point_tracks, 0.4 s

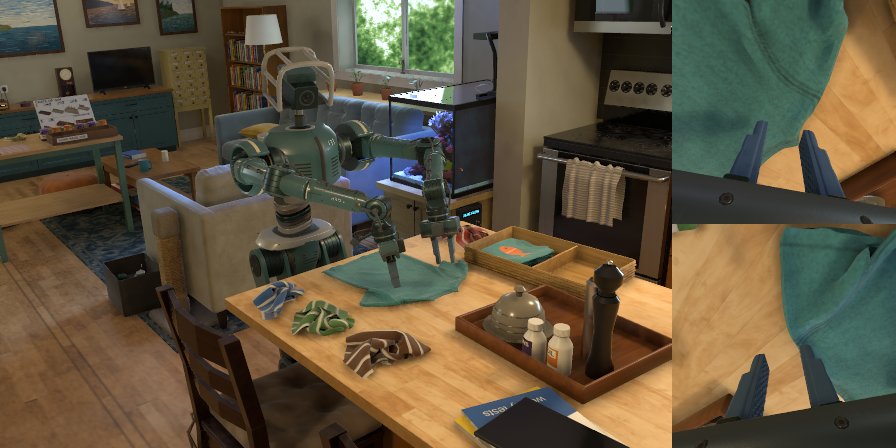R 164 158 1830, 23 96 15, -3 -15 99, 32. L 324 104 1971, 18 98 10, 91 -12 -40, 32. Base. Camera 843, -5 -94 -33
0: (385.0, 238.6, 1.812)
1: (395.9, 282.7, 1.804)
2: (393.7, 278.3, 1.855)
10: (438.0, 218.4, 1.959)
11: (453.2, 257.3, 1.960)
12: (436.0, 259.1, 1.981)
base: (0.000, 0.000, 0.000)

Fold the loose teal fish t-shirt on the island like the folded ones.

0: (375.5, 235.6, 1.811)
1: (383.2, 280.2, 1.808)
2: (385.8, 274.5, 1.857)
10: (420.4, 212.7, 1.980)
11: (435.1, 250.8, 1.991)
12: (417.7, 253.2, 2.000)
